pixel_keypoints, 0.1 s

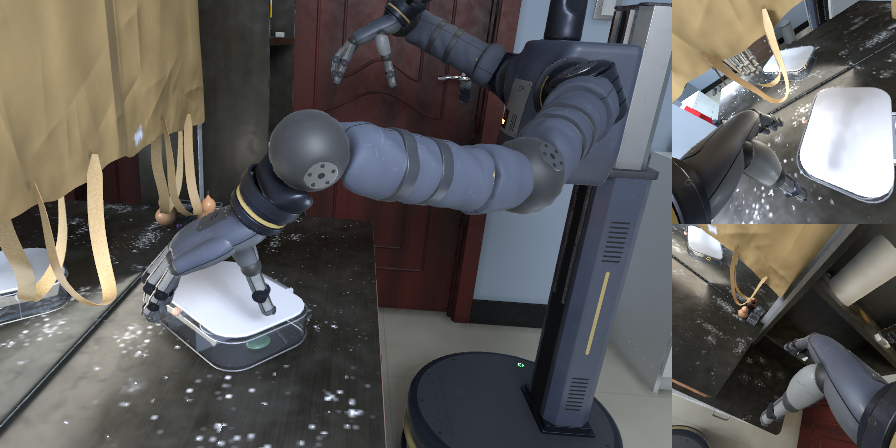R 61 -306 1107, -6 94 34, -100 -7 3, 96, tips 15 -12 123, 21 106 124, 4 106 125, -13 107 122, -28 104 102. L -136 88 583, -4 86 50, 100 7 -3, 96, tips 15 12 123, 21 -106 124, 4 -106 125, -13 -107 122, -28 -104 102. Camera 621, 6 -94 -34

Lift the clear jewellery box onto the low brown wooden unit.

R532195500 L367479496427624496325613495
